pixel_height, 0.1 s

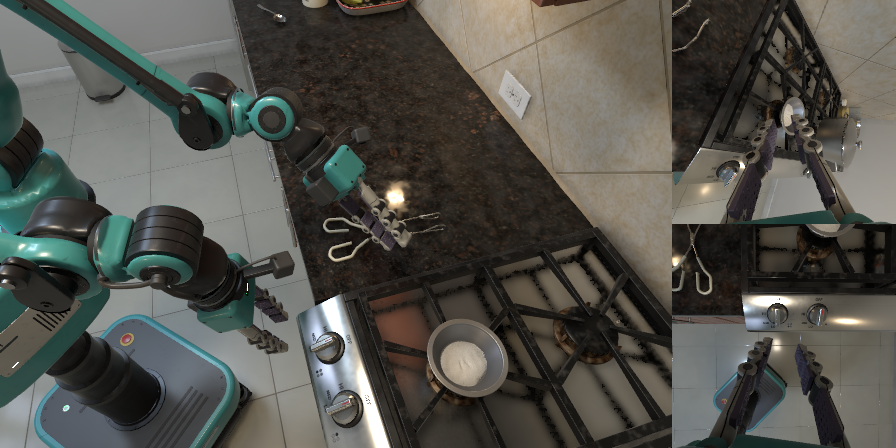R -104 594 255, 30 95 5, 6 3 -100, 36. L 75 547 389, 66 65 -38, 56 -76 -33, 24. Camera 753, -2 80 60, 100 2 0

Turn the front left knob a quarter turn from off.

R294331113499482490500 L391235206
